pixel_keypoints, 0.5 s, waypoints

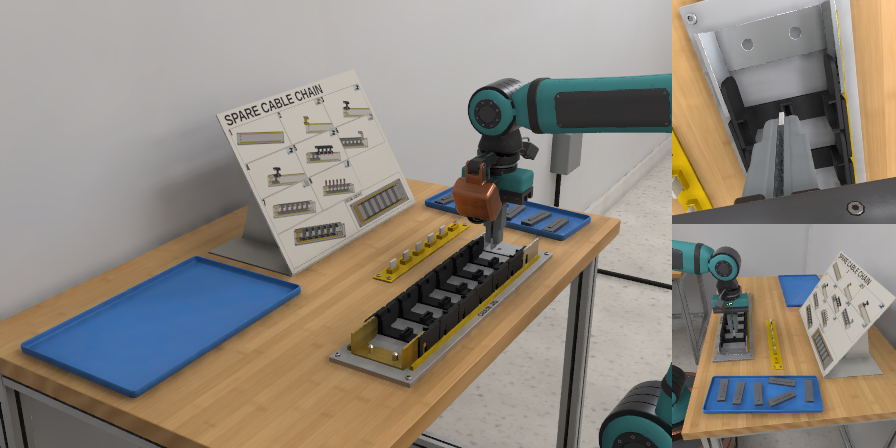R 269 19 1532, 2 92 38, 83 20 -52, 3. Camera 1504, -2 -93 -37

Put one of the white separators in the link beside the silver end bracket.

R659431502652528501661532502
